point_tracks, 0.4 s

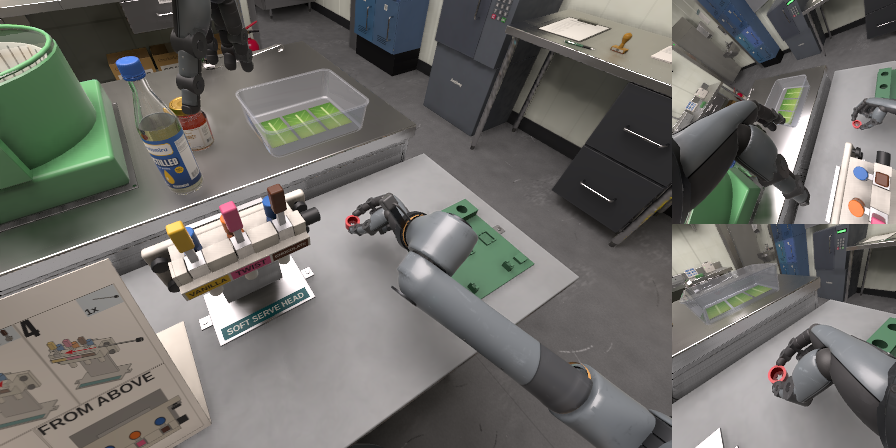R 44 -5 631, -72 25 65, 38 -64 67, 11, tips 15 27 123, 25 64 124, 6 44 66, -13 41 58. L -136 -166 354, -6 68 73, -19 71 -68, 96, tips 17 13 122, 29 -106 123, 6 -107 125, -18 -107 121. Base. Head 0 50. Camera 553, 0 -65 -76
0: (408.4, 203.1, 0.553)
1: (354.4, 225.5, 0.621)
2: (359.4, 215.9, 0.642)
3: (0.015, 0.027, 0.123)
4: (0.025, 0.064, 0.124)
5: (0.006, 0.044, 0.066)
6: (-0.013, 0.041, 0.058)
10: (184.7, -66.9, 0.266)
11: (189.9, 99.2, 0.315)
12: (236.3, 58.7, 0.393)
13: (0.017, 0.013, 0.122)
14: (0.029, -0.106, 0.123)
15: (0.006, -0.107, 0.125)
16: (-0.018, -0.107, 0.121)
base: (0.000, 0.000, 0.000)
head: (-0.001, 0.864)

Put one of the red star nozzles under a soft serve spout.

0: (408.6, 202.5, 0.553)
1: (355.7, 223.5, 0.625)
2: (359.0, 217.2, 0.638)
3: (0.020, 0.048, 0.117)
4: (0.023, 0.045, 0.117)
5: (0.006, 0.045, 0.064)
6: (-0.013, 0.042, 0.057)
10: (184.6, -67.0, 0.266)
11: (189.8, 99.2, 0.315)
12: (236.2, 58.7, 0.393)
base: (-0.003, 0.000, 0.000)
